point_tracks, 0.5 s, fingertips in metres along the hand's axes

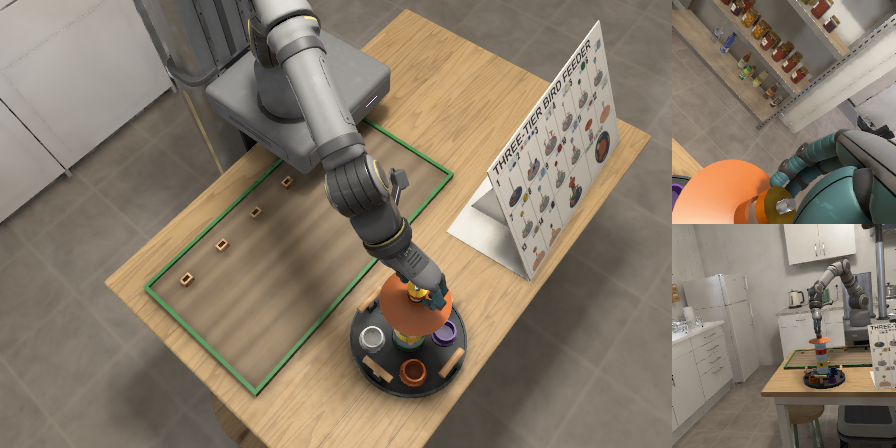R 120 94 776, 4 46 88, 74 58 -34, 33, tips 13 17 104, 20 62 105, 5 62 105. Base. Camera 1001, -7 -47 -88
0: (425.3, 253.2, 0.670)
1: (402.3, 275.8, 0.786)
2: (430.7, 298.3, 0.767)
3 thumb: (0.013, 0.017, 0.104)
4 index: (0.020, 0.062, 0.105)
5 middle: (0.005, 0.062, 0.105)
base: (0.000, 0.000, 0.000)

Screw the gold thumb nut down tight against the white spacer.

0: (424.2, 253.8, 0.668)
1: (399.7, 290.9, 0.773)
2: (434.8, 283.8, 0.775)
4 index: (0.020, 0.061, 0.105)
